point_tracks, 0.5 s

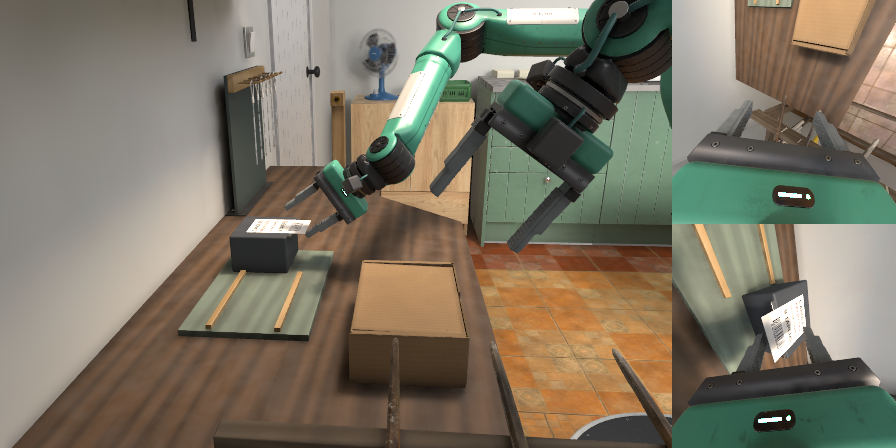R -67 -11 1103, -81 52 29, -58 -79 -21, 56. L 146 -13 573, -57 75 33, 82 56 12, 90. Base. Camera 464, -2 -94 -34
0: (350.8, 184.1, 1.068)
1: (312.2, 232.4, 1.111)
2: (289.0, 201.6, 1.095)
10: (562.5, 113.7, 0.534)
11: (521.9, 241.1, 0.580)
12: (436.2, 179.5, 0.566)
base: (0.000, 0.000, 0.000)

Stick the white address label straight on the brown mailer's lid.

0: (351.1, 184.2, 1.068)
1: (304.0, 221.4, 1.104)
2: (297.8, 213.1, 1.100)
10: (562.3, 113.8, 0.534)
11: (521.7, 241.1, 0.580)
12: (436.0, 179.5, 0.567)
